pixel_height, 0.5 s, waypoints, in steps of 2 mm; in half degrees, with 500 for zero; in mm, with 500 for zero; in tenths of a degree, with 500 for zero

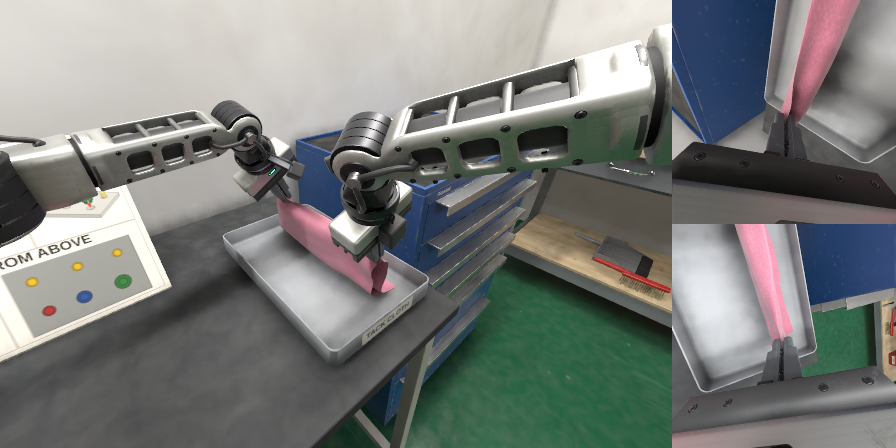R 62 282 371, 15 90 40, 70 -38 60, 3. L -113 280 572, 19 82 54, -65 52 -56, 2. Base. Camera 1215, 0 53 85, 100 0 0

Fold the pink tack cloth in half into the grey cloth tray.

R342292442500500499501 L264223442500499499499 B500500500
